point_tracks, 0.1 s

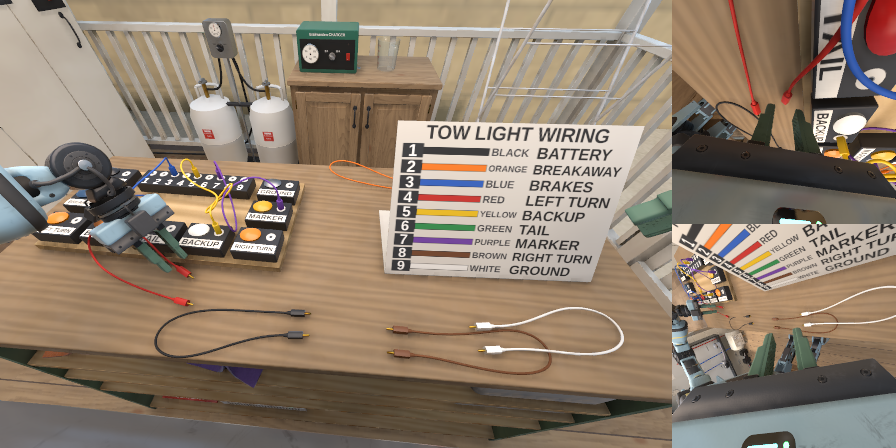R 368 -5 313, -57 44 69, 82 42 40, 26. L -323 70 525, 37 76 53, 47 -65 60, 26. Base. Head 5 47. Camera 1345, 0 -68 -73
0: (839.9, 155.5, 0.229)
1: (640.7, 210.5, 0.304)
2: (654.2, 226.9, 0.322)
10: (123.1, 211.0, 0.461)
11: (180.9, 250.3, 0.539)
12: (161.3, 267.3, 0.511)
base: (0.000, 0.000, 0.000)
head: (0.083, 0.822)

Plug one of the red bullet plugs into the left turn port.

0: (840.2, 155.7, 0.229)
1: (640.7, 210.6, 0.303)
2: (654.2, 227.0, 0.322)
10: (123.4, 211.5, 0.462)
11: (181.3, 250.4, 0.540)
12: (161.6, 267.6, 0.513)
